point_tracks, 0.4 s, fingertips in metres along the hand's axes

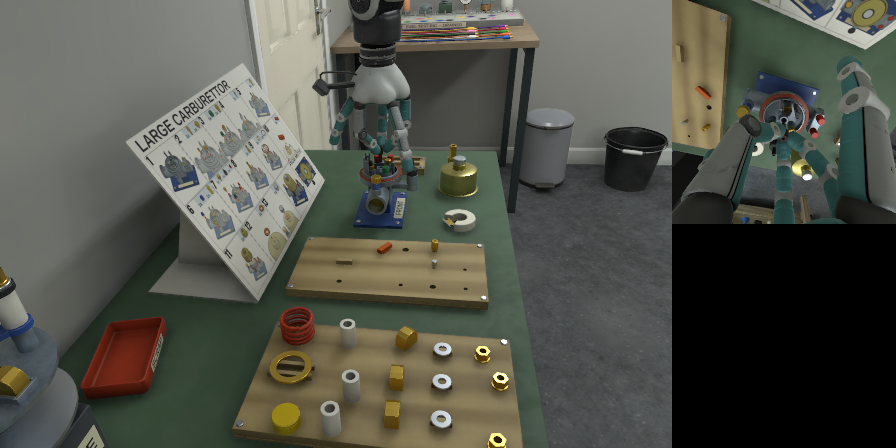R 80 -140 921, 7 85 52, 75 -39 54, 5, tips 0 -11 144, 92 -30 144, 6 8 144, -6 8 144, -92 -30 144. Base. Camera 492, -7 -85 -51
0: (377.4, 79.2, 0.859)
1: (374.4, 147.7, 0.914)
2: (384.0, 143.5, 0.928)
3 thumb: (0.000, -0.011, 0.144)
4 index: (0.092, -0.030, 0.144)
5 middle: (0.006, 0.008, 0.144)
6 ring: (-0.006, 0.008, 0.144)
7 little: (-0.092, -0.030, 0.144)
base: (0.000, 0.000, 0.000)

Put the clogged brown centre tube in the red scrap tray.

0: (377.2, 77.7, 0.857)
1: (375.3, 146.1, 0.913)
2: (383.1, 142.7, 0.924)
3 thumb: (0.000, 0.001, 0.136)
4 index: (0.091, -0.029, 0.145)
5 middle: (-0.003, -0.002, 0.136)
6 ring: (0.002, -0.002, 0.136)
7 little: (-0.091, -0.029, 0.144)
